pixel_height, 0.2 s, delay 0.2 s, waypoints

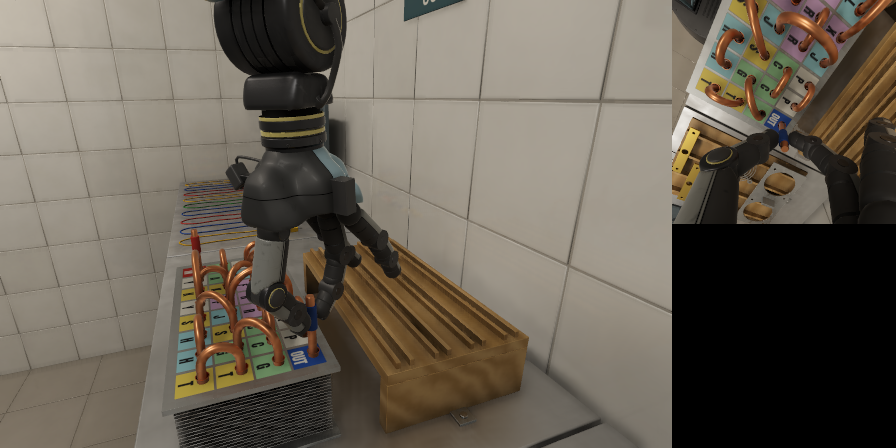R -31 220 364, 4 100 5, 65 -6 76, 10, tips 0 -18 176, 30 113 166, 0 15 178, -30 115 164. Camera 382, -1 32 95, 100 2 0

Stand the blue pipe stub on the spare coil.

R310305163500500500501t500499500i500501500m500500500r500500500
